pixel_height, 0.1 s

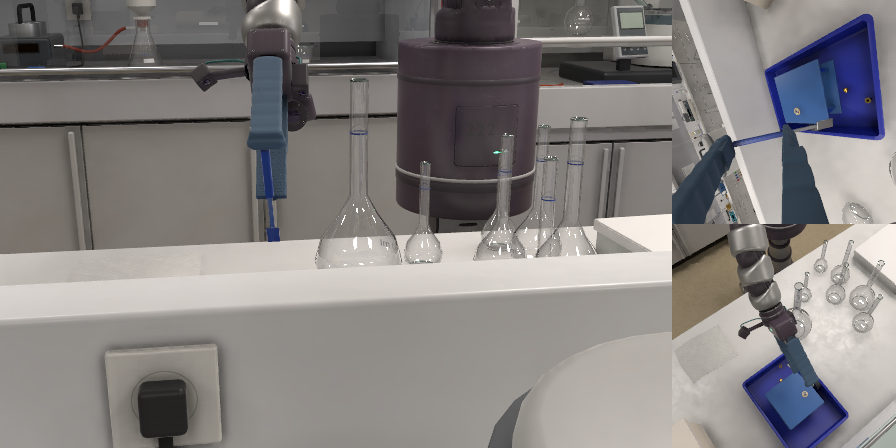R -78 232 917, 3 72 -70, -2 70 72, 82. Camera 439, 0 29 96, 100 0 0

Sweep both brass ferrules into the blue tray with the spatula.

R271186206500500500490
